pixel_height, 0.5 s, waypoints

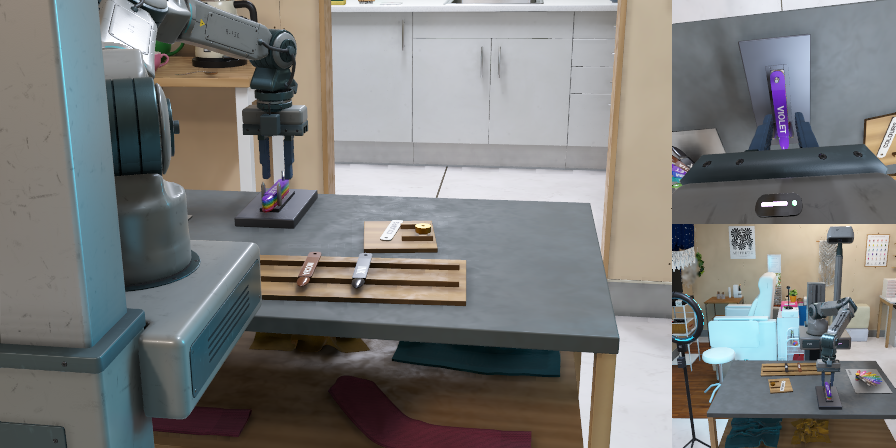R -116 428 1679, 0 100 0, 98 0 -19, 31. Base. Camera 508, -1 30 95, 100 2 0

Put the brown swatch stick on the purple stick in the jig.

R293193093499496501500 B500500500
